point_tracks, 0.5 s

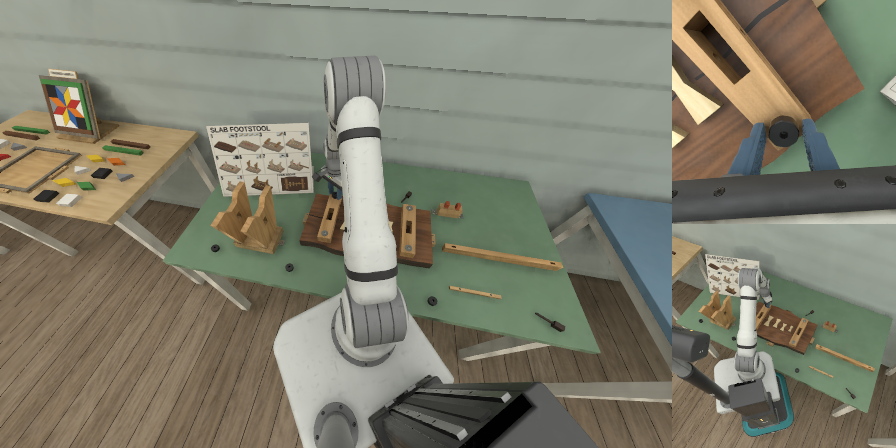R -3 -126 938, 0 58 81, -71 -57 41, 37. Base. Camera 777, 0 -59 -81
0: (334.2, 170.7, 0.840)
1: (339.1, 196.4, 0.926)
2: (329.5, 189.4, 0.949)
base: (0.000, 0.000, 0.000)

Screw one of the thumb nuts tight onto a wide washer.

0: (334.1, 170.7, 0.840)
1: (336.6, 193.3, 0.936)
2: (332.0, 192.4, 0.940)
